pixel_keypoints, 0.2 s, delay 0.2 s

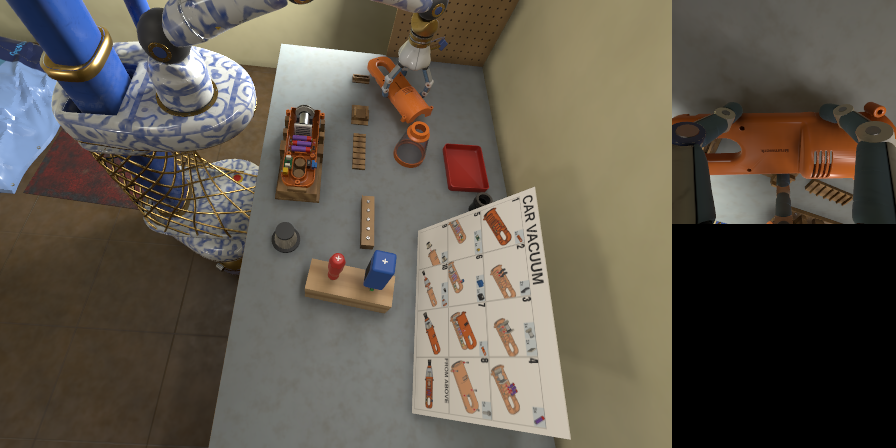R 206 -410 1035, -7 44 90, -4 90 -44, 104, tips 0 -60 147, 47 25 147, -58 32 146. Base. Camera 1582, 8 -44 -90

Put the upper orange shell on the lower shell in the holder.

R563237455545277450560309470t500512499i483493498m525487499 B500500500
